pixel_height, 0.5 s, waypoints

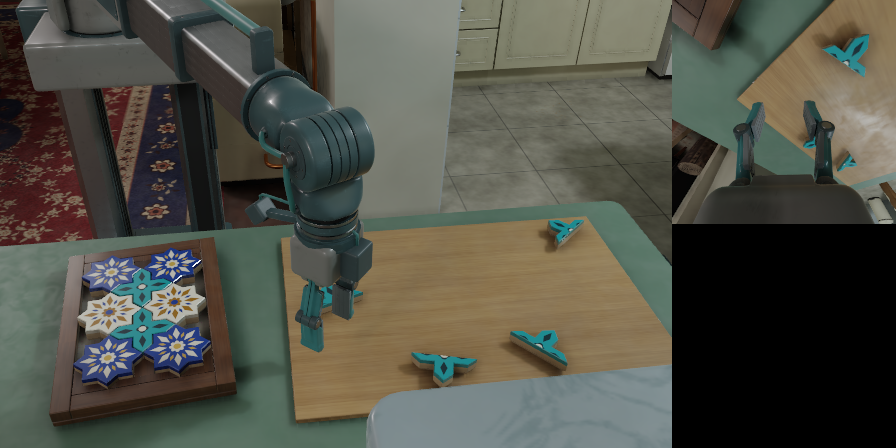R -11 558 579, -1 100 0, 55 0 84, 50. Camera 637, 0 59 81, 100 0 0

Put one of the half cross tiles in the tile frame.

R445342067500450500500
